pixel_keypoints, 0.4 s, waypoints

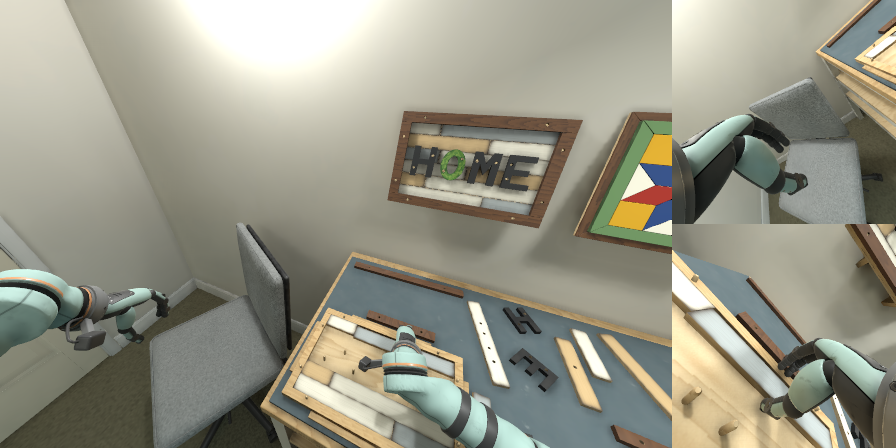R 168 319 590, 12 71 70, 38 -68 62, 43, tips 13 11 105, 18 67 106, 3 67 106. L -368 201 456, 0 84 54, -17 53 -83, 42, tips 13 -12 105, 18 -67 105, 4 -67 105. Base. Head 0 27. Camera 621, 0 -84 -54

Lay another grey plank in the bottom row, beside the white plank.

R568653501561702497566661505t500500500i500500500m500500500 L286585500301672494329627505t500500500i500500500m500500500 E500500
